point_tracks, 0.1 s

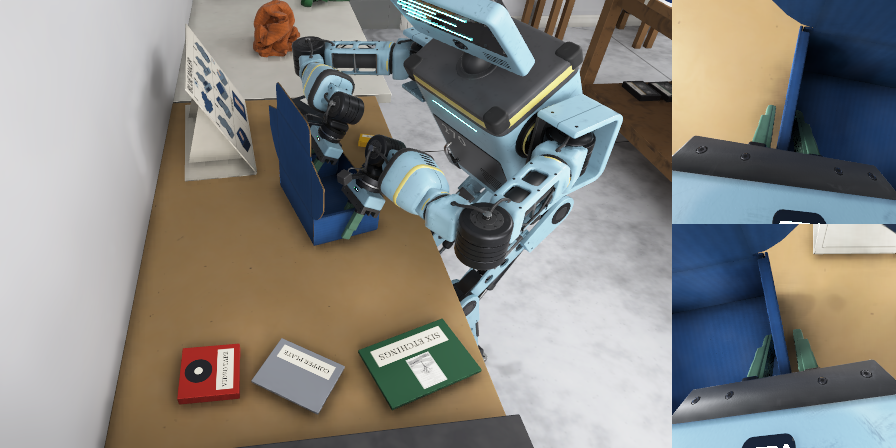R -79 -139 1396, -50 71 49, -39 -69 61, 27. L 19 13 1225, -44 82 37, -38 -54 75, 24. Base. Camera 841, 3 -75 -66
0: (327.5, 135.5, 1.337)
1: (308.7, 176.6, 1.382)
2: (302.6, 165.7, 1.410)
10: (366.6, 185.6, 1.181)
11: (339.6, 223.6, 1.242)
12: (346.9, 233.9, 1.209)
base: (0.000, 0.000, 0.000)

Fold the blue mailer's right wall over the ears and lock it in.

0: (330.6, 142.3, 1.323)
1: (310.0, 183.0, 1.367)
2: (303.9, 171.7, 1.395)
10: (370.3, 192.9, 1.169)
11: (342.0, 231.0, 1.228)
12: (349.7, 241.6, 1.194)
